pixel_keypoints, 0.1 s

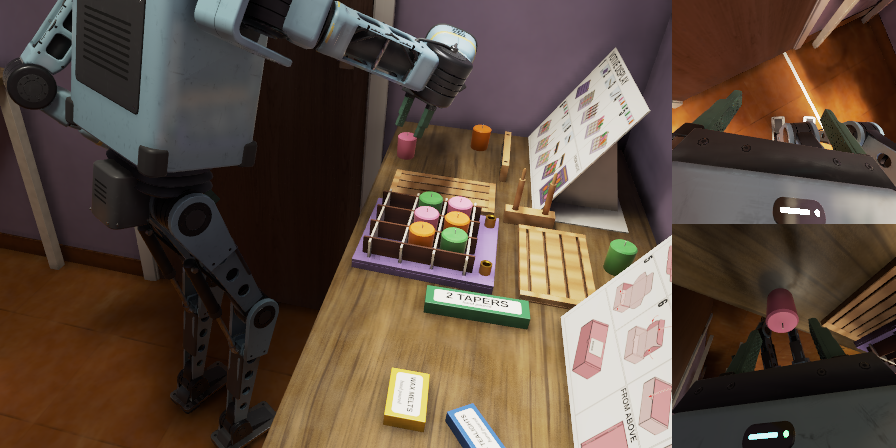R 181 -239 1403, -35 87 36, 49 49 -72, 67. L -363 -93 1587, 45 57 69, 57 41 -71, 110. Base. Camera 1447, 3 -83 -55

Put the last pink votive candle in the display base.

R591296508561355507581374508 L342408500 B500500500
